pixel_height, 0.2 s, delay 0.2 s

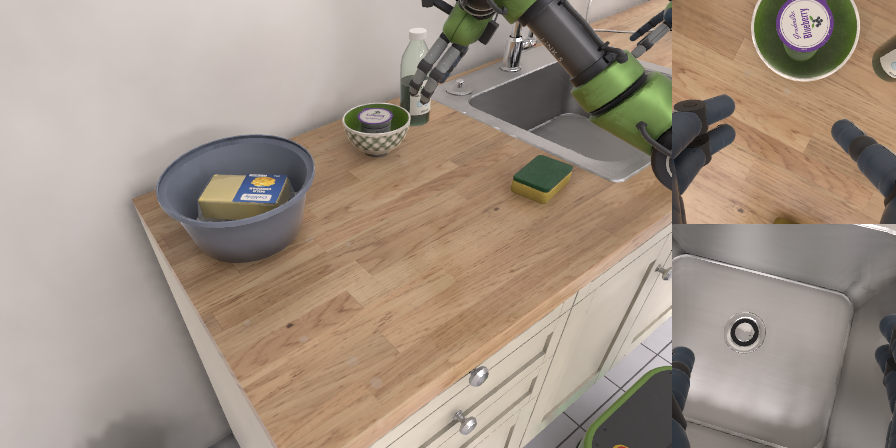R 639 416 1060, -44 82 36, 59 -4 81, 126, tips 0 -75 146, 12 74 147, -12 74 147. L 140 331 762, -39 90 19, 55 7 83, 68, tips 0 43 145, 12 -42 146, -12 -43 147. Camera 500, -5 64 77, 100 7 0

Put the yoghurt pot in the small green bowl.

done
